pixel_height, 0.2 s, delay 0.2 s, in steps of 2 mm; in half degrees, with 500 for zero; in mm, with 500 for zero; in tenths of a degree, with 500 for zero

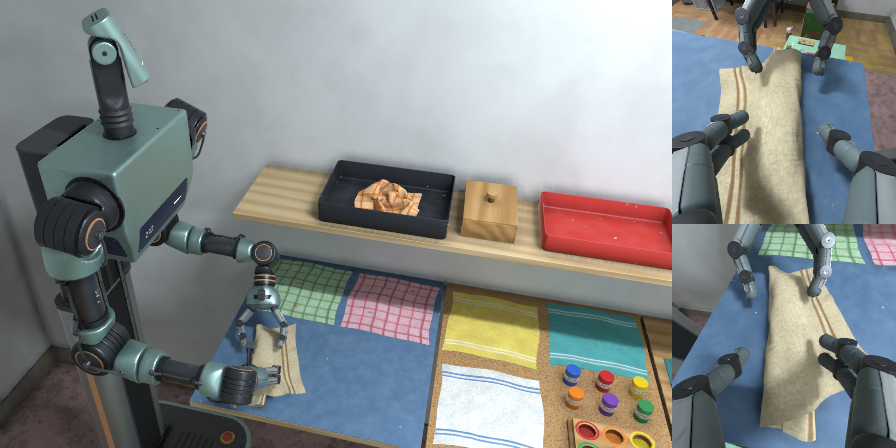R -176 1155 1022, 4 67 74, 100 -2 -3, 77, tips 0 -47 146, 12 46 147, -12 46 147. L -172 1155 1128, -1 67 -75, -100 2 3, 77, tips 0 47 146, 12 -46 147, -12 -46 147. Base. Camera 1975, 1 56 83, 100 -2 0

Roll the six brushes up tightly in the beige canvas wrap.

R255376403504500497499t500500500i500499500m500500500 L261345402495500497499t500500500i500500500m500501500 B500500500
